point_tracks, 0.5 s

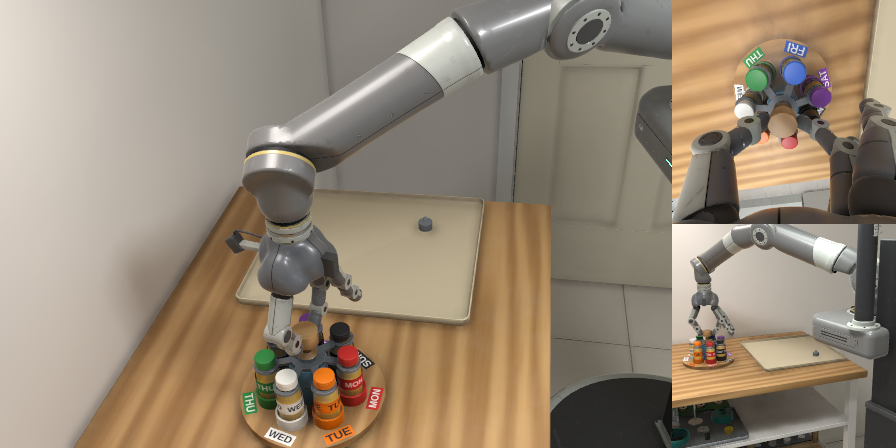R -45 153 1064, 8 82 57, 46 -54 70, 33, tips 0 -31 175, 30 105 172, 0 25 178, -30 103 173. Camera 864, -8 -82 -57
0: (294.1, 263.9, 0.995)
1: (294.4, 340.9, 1.045)
2: (312.3, 317.4, 1.082)
3: (0.000, -0.031, 0.175)
4: (0.030, 0.105, 0.172)
5: (0.000, 0.025, 0.178)
6: (-0.030, 0.103, 0.173)

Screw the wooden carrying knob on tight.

0: (294.1, 263.8, 0.996)
1: (295.2, 336.8, 1.052)
2: (311.4, 321.4, 1.076)
3: (0.000, -0.007, 0.167)
4: (0.030, 0.096, 0.176)
5: (0.000, -0.008, 0.163)
6: (-0.030, 0.108, 0.169)
